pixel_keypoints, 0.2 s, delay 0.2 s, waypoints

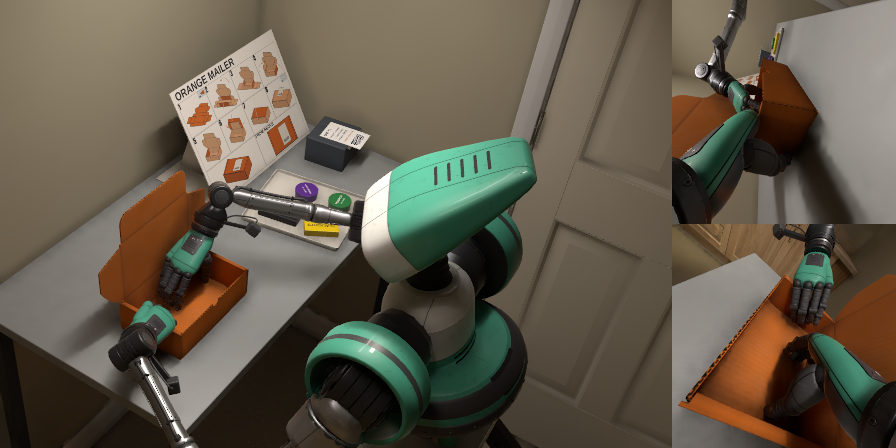R -310 145 1880, -14 76 64, -51 49 -71, 84, tips 14 -4 124, 20 95 125, 2 94 125, -12 97 122, -27 95 107. L -378 226 1766, -47 29 84, -59 61 -53, 9, tips 13 -40 123, 21 -63 124, 4 -64 124, -12 -63 121, -27 -86 110. Base. Camera 2158, 12 -76 -64

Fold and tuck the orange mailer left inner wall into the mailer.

R356544507369588505341625508t501503501i501499500m501501501r500499500l500502500 L329646501305672500317655502t500501500i500499500m500498500r500498500l500499500 B500500500
